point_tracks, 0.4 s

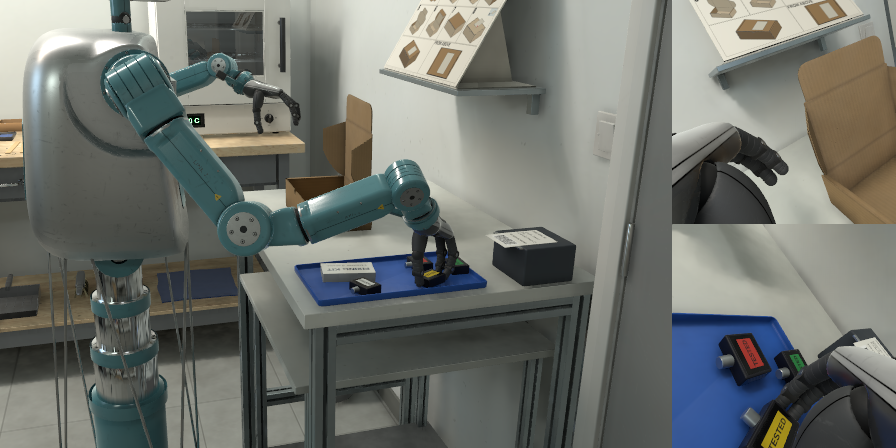R 180 95 1358, -1 95 30, 71 -20 68, 47, tips 15 14 125, 21 76 126, 4 76 126. L -153 -262 1897, 26 96 -11, -97 26 0, 80, tips 15 1 124, 21 -94 125, 4 -94 126. Base. Camera 1442, 1 -95 -30
0: (433.9, 212.6, 1.322)
1: (419.2, 278.2, 1.336)
2: (441.1, 269.2, 1.381)
3: (0.015, 0.014, 0.125)
4: (0.021, 0.076, 0.126)
5: (0.004, 0.076, 0.126)
10: (265.4, 80.5, 1.911)
11: (258.4, 128.2, 1.897)
12: (295.1, 118.3, 1.897)
13: (0.015, 0.001, 0.124)
14: (0.021, -0.094, 0.125)
15: (0.004, -0.094, 0.126)
base: (0.000, 0.000, 0.000)

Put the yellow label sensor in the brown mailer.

0: (433.7, 212.5, 1.322)
1: (422.0, 276.9, 1.342)
2: (438.2, 270.3, 1.375)
3: (0.017, 0.041, 0.119)
4: (0.020, 0.060, 0.122)
5: (0.004, 0.067, 0.123)
10: (265.4, 80.5, 1.910)
11: (258.3, 128.3, 1.897)
12: (295.2, 118.3, 1.897)
14: (0.021, -0.095, 0.126)
